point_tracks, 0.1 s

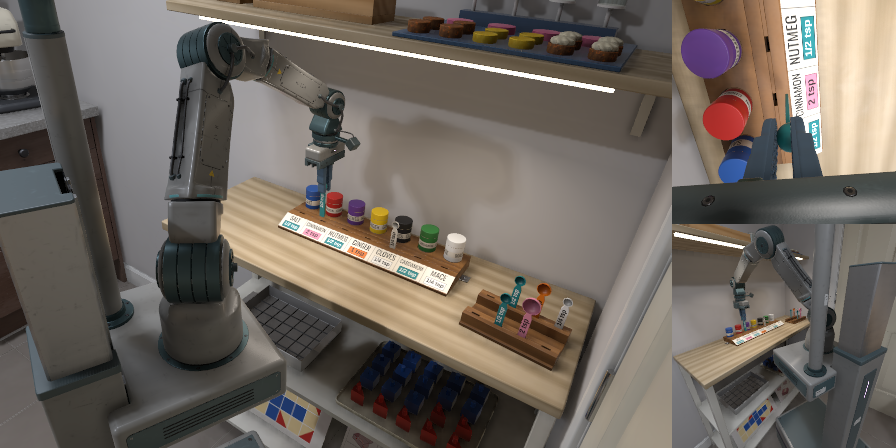R -31 -98 1270, -4 86 50, -57 39 -72, 11. Base. Camera 1544, 6 -86 -50
0: (324.7, 142.7, 1.210)
1: (326.7, 183.9, 1.281)
2: (319.9, 187.8, 1.259)
base: (0.000, 0.000, 0.000)

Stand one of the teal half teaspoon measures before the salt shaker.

0: (310.4, 137.4, 1.244)
1: (311.7, 178.4, 1.312)
2: (307.1, 180.9, 1.298)
